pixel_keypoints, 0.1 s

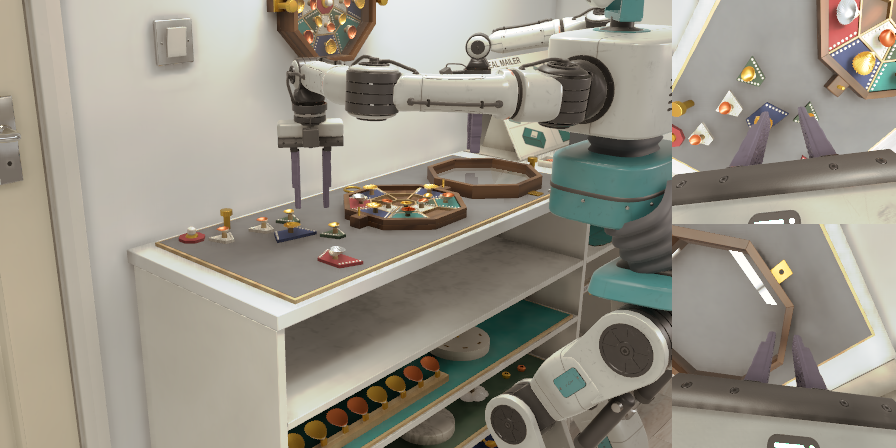R 359 -203 2070, 1 95 32, -6 -32 95, 27. L -49 -46 1614, 2 95 32, 100 -3 4, 45. Base. Camera 550, -1 -95 -32

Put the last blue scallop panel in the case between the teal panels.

R638315500 L457384487474471484442469491 B500500500
